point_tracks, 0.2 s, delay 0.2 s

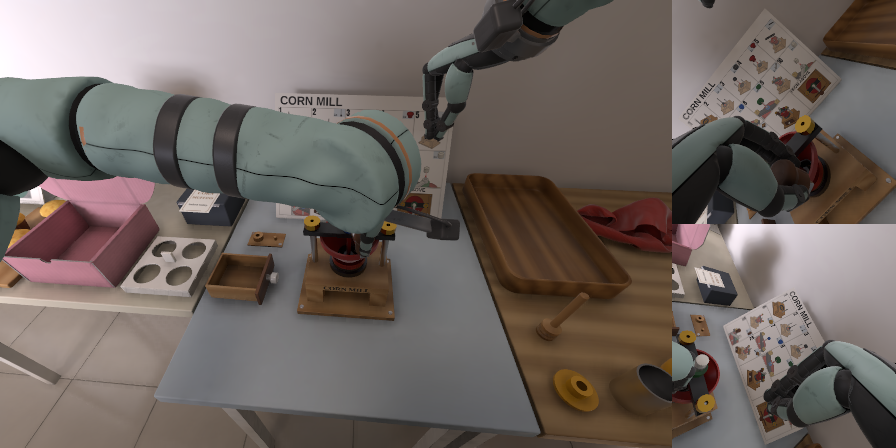R 124 -117 354, 0 73 68, -41 -62 67, 0, tips 11 35 104, 20 40 105, 5 42 105. L 42 24 404, 0 73 69, -12 68 -72, 16, tips 13 -22 104, 21 -50 105, 6 -53 105. Base. Camera 499, 0 -73 -68
0: (464.1, 9.0, 0.271)
1: (439.8, 132.5, 0.347)
2: (429.5, 126.0, 0.360)
3: (0.011, 0.035, 0.104)
4: (0.020, 0.040, 0.105)
5: (0.005, 0.042, 0.105)
10: (371.7, 166.8, 0.322)
11: (363.9, 249.2, 0.391)
12: (365.2, 230.6, 0.418)
13: (0.013, -0.022, 0.104)
14: (0.021, -0.050, 0.105)
15: (0.006, -0.053, 0.105)
base: (0.000, 0.000, 0.000)

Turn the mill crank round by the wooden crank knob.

0: (463.4, 9.1, 0.271)
1: (439.3, 132.4, 0.347)
2: (429.0, 125.9, 0.360)
3: (0.011, 0.038, 0.102)
4: (0.020, 0.040, 0.104)
5: (0.005, 0.040, 0.104)
10: (353.8, 167.9, 0.320)
11: (348.4, 246.3, 0.395)
12: (352.2, 235.6, 0.410)
13: (0.014, -0.034, 0.101)
14: (0.019, -0.044, 0.103)
15: (0.005, -0.045, 0.102)
